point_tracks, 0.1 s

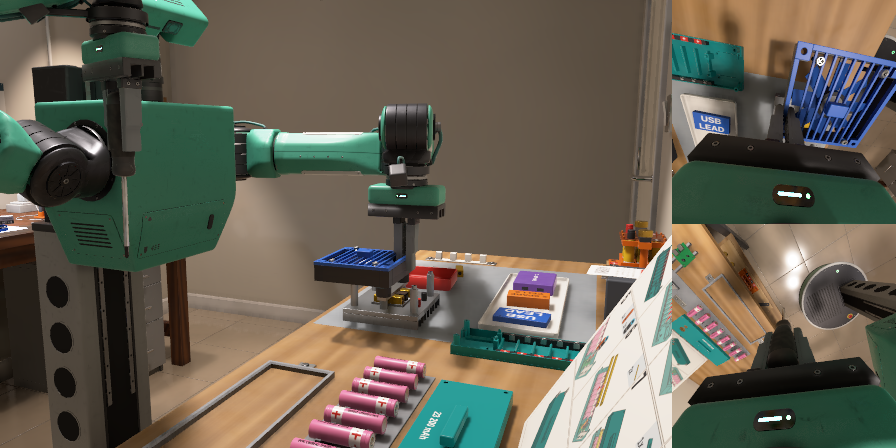R -259 -101 702, 0 99 15, -71 -11 69, 29. L 110 60 900, 1 99 15, -91 -6 42, 4. Base. Camera 309, -1 -99 -15
0: (117.7, 38.4, 0.684)
1: (132.5, 140.5, 0.685)
2: (114.1, 140.1, 0.719)
10: (405.7, 184.7, 0.881)
11: (397.5, 260.6, 0.905)
12: (412.4, 261.9, 0.895)
base: (0.000, 0.000, 0.000)

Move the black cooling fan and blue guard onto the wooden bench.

0: (117.7, 38.4, 0.684)
1: (126.9, 140.3, 0.695)
2: (119.4, 140.2, 0.709)
10: (392.5, 194.1, 0.839)
11: (385.2, 273.7, 0.860)
12: (398.2, 275.0, 0.852)
